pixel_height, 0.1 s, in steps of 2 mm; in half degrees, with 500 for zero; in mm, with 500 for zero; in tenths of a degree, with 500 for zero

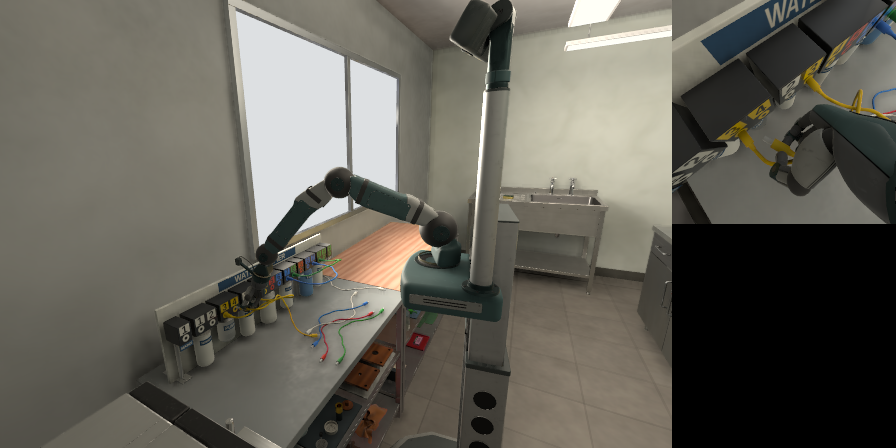R -351 579 1020, -46 72 -53, 8 62 78, 1, tips 18 35 105, 19 57 107, 7 45 63. Base. Camera 768, -1 25 97, 100 4 0

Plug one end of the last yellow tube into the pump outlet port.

R243313091495517496499t503520489i504482488m500500500 B500500500
